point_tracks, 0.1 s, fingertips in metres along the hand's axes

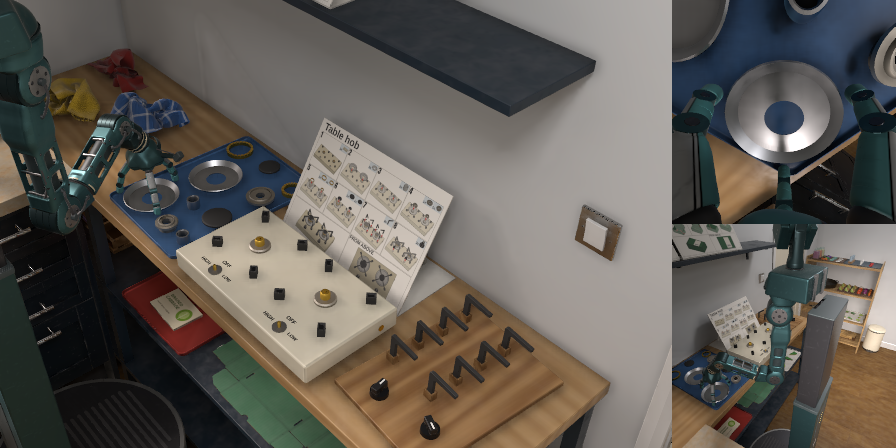R -485 -85 2196, 0 78 63, -63 49 -60, 148, tips 0 -84 153, 73 42 153, -73 42 153. Base. Camera 1343, 0 -78 -63
0: (143.0, 152.4, 2.120)
1: (173.7, 175.9, 2.246)
2: (124.7, 205.7, 2.145)
3 thumb: (0.000, -0.084, 0.153)
4 index: (0.073, 0.042, 0.153)
5 middle: (-0.073, 0.042, 0.153)
base: (0.000, 0.000, 0.000)

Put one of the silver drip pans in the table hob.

0: (143.7, 154.3, 2.124)
1: (174.3, 177.5, 2.250)
2: (125.5, 207.5, 2.150)
